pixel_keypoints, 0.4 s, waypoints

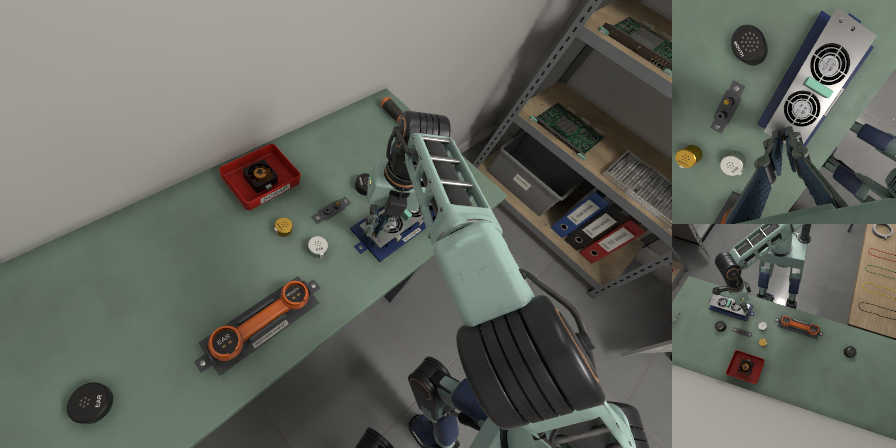R 85 9 802, -16 51 84, 98 15 9, 8. Base. Camera 722, 15 -52 -84

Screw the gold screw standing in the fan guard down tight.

R553458501534503502542507500
